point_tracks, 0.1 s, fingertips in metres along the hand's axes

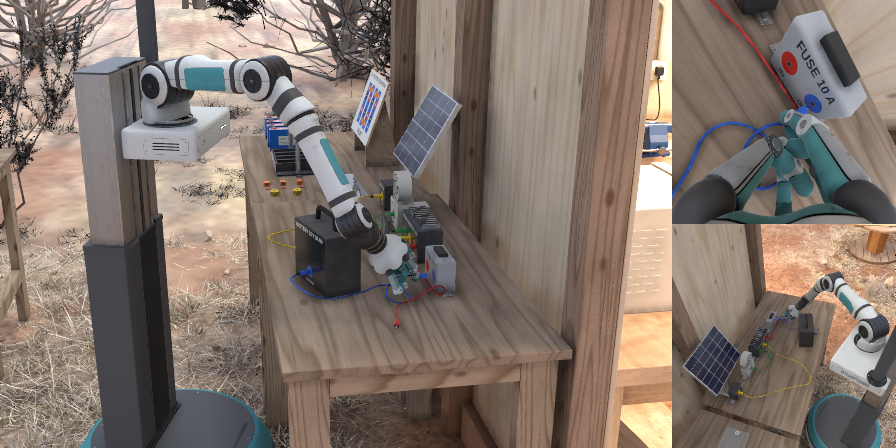R 188 129 2182, 58 53 61, 37 50 -78, 30, tips 0 32 90, 8 -7 149, 3 10 150, -16 22 108, 18 6 106. Base. Camera 897, -1 -94 -33
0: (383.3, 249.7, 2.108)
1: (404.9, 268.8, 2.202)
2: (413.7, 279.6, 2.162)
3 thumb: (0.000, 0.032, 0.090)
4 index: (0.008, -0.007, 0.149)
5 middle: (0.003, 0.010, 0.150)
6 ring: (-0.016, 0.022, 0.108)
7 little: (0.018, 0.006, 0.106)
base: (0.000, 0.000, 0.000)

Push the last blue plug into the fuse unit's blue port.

0: (385.1, 249.5, 2.109)
1: (407.8, 270.3, 2.196)
2: (413.9, 278.0, 2.168)
3 thumb: (0.000, 0.028, 0.101)
4 index: (0.006, -0.002, 0.148)
5 middle: (0.003, 0.005, 0.148)
7 little: (0.023, 0.008, 0.091)
